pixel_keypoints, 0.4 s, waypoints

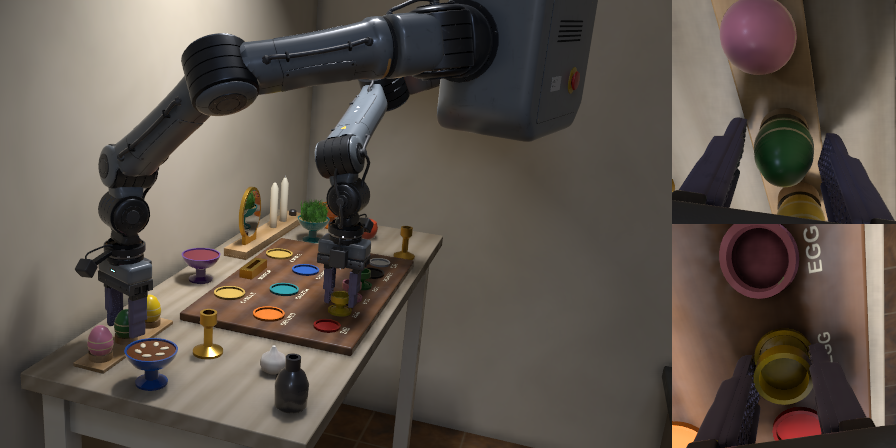R 10 147 1510, -7 95 30, 95 15 -28, 39. L -374 177 1349, -7 95 30, -76 -24 61, 56. Base. Camera 634, 7 -95 -30

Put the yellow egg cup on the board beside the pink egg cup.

R508523500486603502522614498 L290555500279639499302658502 B500500500
